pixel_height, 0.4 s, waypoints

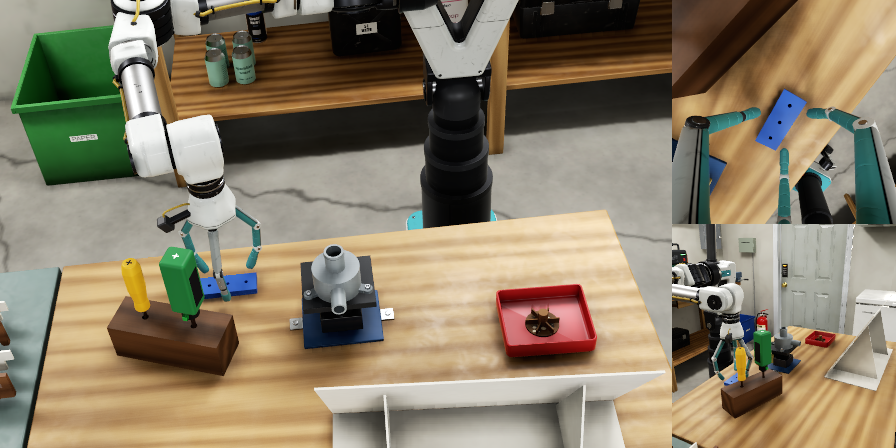R -286 1173 1134, 0 100 0, -7 0 100, 79, tips 0 -47 200, 39 24 200, -39 23 200. Camera 1198, -6 68 73, 100 8 0

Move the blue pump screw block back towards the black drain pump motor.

R220244090500500500504t500499500i503500500m498501500
